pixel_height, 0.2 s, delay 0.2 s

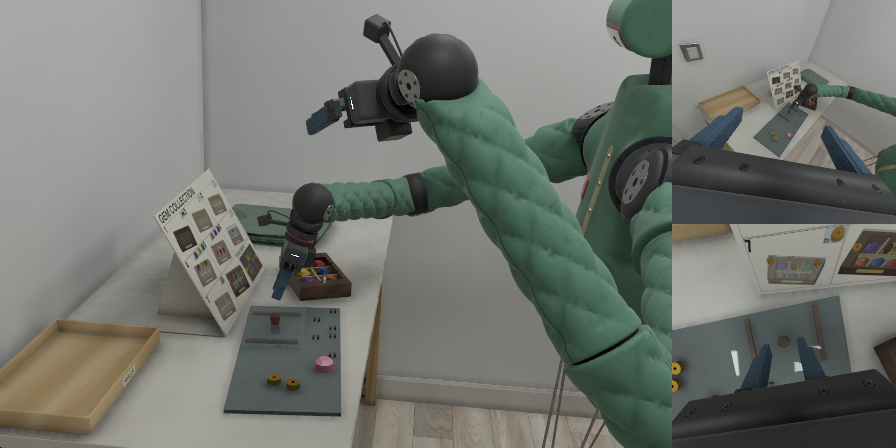R -104 660 1583, -34 94 -1, -2 0 100, 36. L 31 191 1047, -41 41 81, 89 -2 46, 110. Base. Camera 758, 1 30 95, 100 -3 0

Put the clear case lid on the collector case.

R277297080500503499500 L354120568 B500500500
